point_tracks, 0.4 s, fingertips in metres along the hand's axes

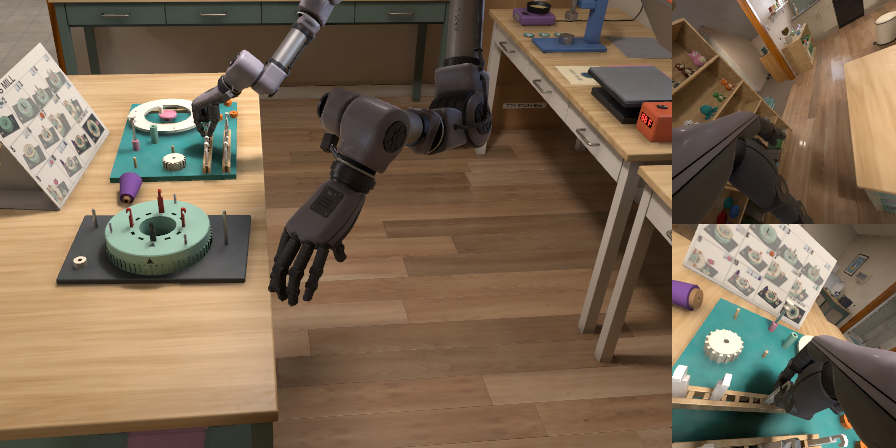R -348 -248 1956, -7 84 54, -95 -23 23, 0, tips 13 40 124, 21 54 126, 5 44 69, -11 40 61, -27 38 55. L -36 67 1028, -3 84 55, 72 -36 59, 96, tips 15 12 123, 26 -105 124, 5 -106 125, -16 -106 122, -40 -102 103. Base. Camera 947, 3 -84 -55
0: (204.7, 89.2, 1.891)
1: (209.2, 131.6, 1.954)
2: (202.5, 130.1, 1.958)
3 thumb: (0.013, 0.040, 0.124)
4 index: (0.021, 0.054, 0.126)
5 middle: (0.005, 0.044, 0.069)
6 ring: (-0.011, 0.040, 0.061)
7 little: (-0.027, 0.038, 0.055)
10: (310.3, 197.5, 0.962)
11: (338.9, 254.1, 1.062)
12: (278.2, 286.9, 0.994)
13 thumb: (0.015, 0.012, 0.123)
14 index: (0.026, -0.105, 0.124)
15 middle: (0.005, -0.106, 0.125)
16 ring: (-0.016, -0.106, 0.122)
17 little: (-0.040, -0.102, 0.103)
base: (0.000, 0.000, 0.000)

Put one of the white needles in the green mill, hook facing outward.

0: (204.5, 86.0, 1.886)
1: (209.0, 128.7, 1.949)
2: (202.3, 127.2, 1.953)
3 thumb: (0.017, 0.051, 0.120)
4 index: (0.020, 0.043, 0.121)
5 middle: (0.005, 0.044, 0.065)
6 ring: (-0.011, 0.041, 0.057)
7 little: (-0.027, 0.039, 0.053)
10: (310.3, 197.5, 0.962)
11: (338.9, 254.0, 1.062)
12: (278.1, 286.9, 0.994)
